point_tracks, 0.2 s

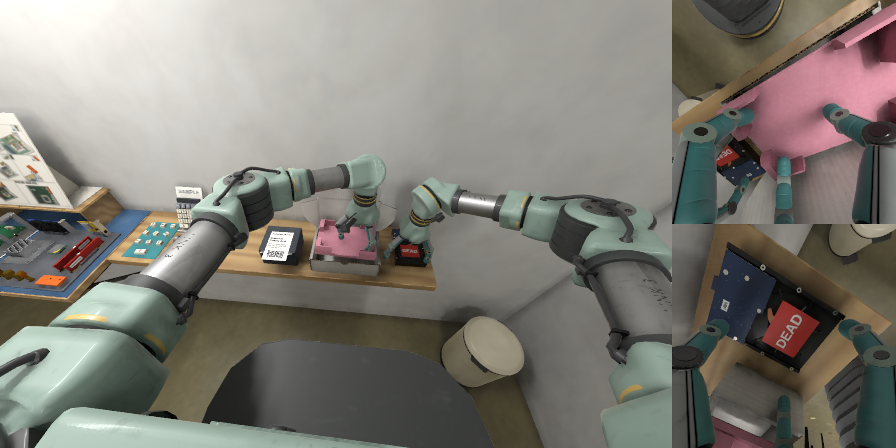R 229 79 742, -3 62 79, -9 78 -62, 134, tips 0 -75 147, 65 37 147, -65 37 147. L 75 41 697, 0 69 72, -100 -7 7, 84, tips 0 57 147, 40 -23 148, -40 -23 148. Base. Head 6 46. Camera 644, 0 -69 -72
0: (415.4, 224.6, 0.647)
1: (402.1, 228.3, 0.789)
2: (406.6, 267.7, 0.695)
3: (0.000, -0.075, 0.147)
4: (0.065, 0.037, 0.147)
5: (-0.065, 0.037, 0.147)
10: (362.5, 207.5, 0.610)
11: (342.4, 234.9, 0.700)
12: (375.7, 237.5, 0.693)
13: (0.000, 0.057, 0.147)
14: (0.040, -0.023, 0.148)
15: (-0.040, -0.023, 0.148)
base: (0.000, 0.000, 0.000)
head: (0.098, 0.800)

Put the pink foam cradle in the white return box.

0: (418.0, 219.8, 0.662)
1: (404.5, 224.2, 0.804)
2: (409.2, 262.3, 0.709)
10: (360.7, 211.6, 0.626)
11: (333.3, 237.9, 0.719)
12: (384.5, 240.5, 0.706)
14: (0.094, -0.035, 0.132)
15: (-0.095, -0.035, 0.131)
head: (0.096, 0.800)
